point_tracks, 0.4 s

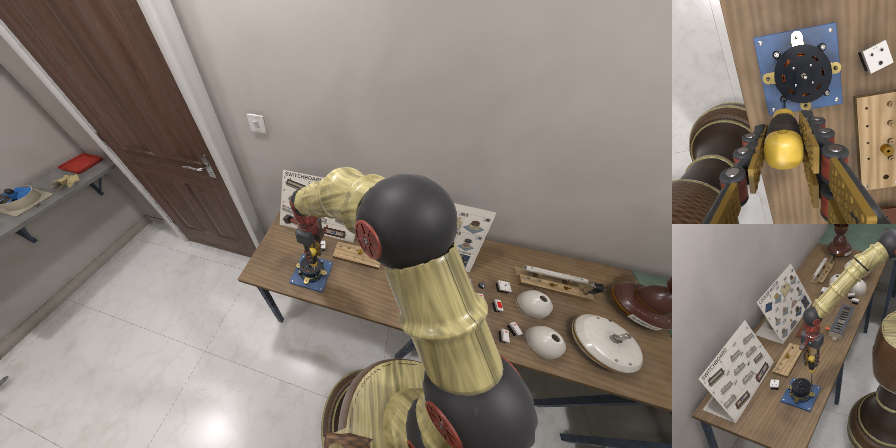R -88 117 846, 0 65 76, 40 -70 59, 31. Base. Camera 958, 0 -64 -77
0: (308.9, 234.6, 0.755)
1: (308.6, 259.2, 0.831)
2: (314.8, 248.7, 0.861)
base: (0.000, 0.000, 0.000)

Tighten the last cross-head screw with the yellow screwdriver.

0: (308.6, 234.1, 0.752)
1: (307.9, 257.3, 0.833)
2: (315.2, 249.8, 0.855)
